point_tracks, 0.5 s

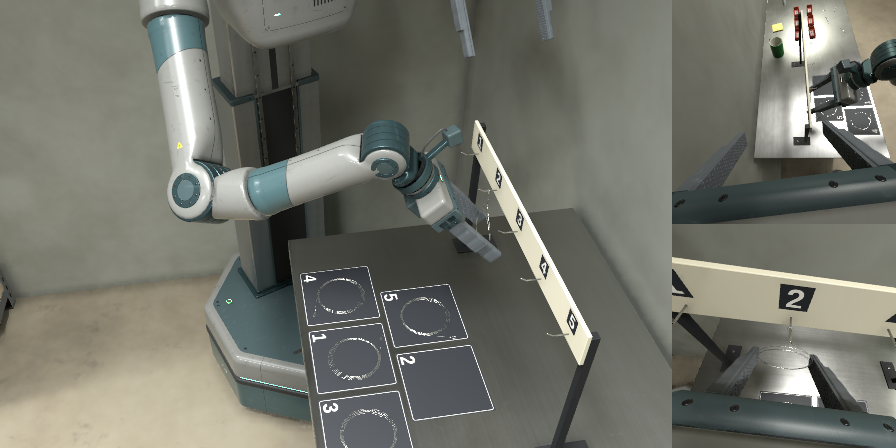R 249 18 1201, 68 50 54, 11 66 -74, 84. L 284 -301 1174, 22 96 16, -96 24 -14, 128. Camera 976, -2 -75 -67
0: (440.0, 196.7, 1.136)
1: (474.7, 213.3, 1.240)
2: (490.9, 254.8, 1.163)
10: (493.9, -33.9, 1.155)
11: (465.2, 49.6, 1.164)
12: (548.4, 31.2, 1.184)

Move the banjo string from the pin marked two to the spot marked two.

0: (439.7, 196.9, 1.135)
1: (474.5, 213.9, 1.238)
2: (490.8, 255.2, 1.161)
10: (493.8, -33.7, 1.155)
11: (465.2, 49.8, 1.164)
12: (548.4, 31.3, 1.185)
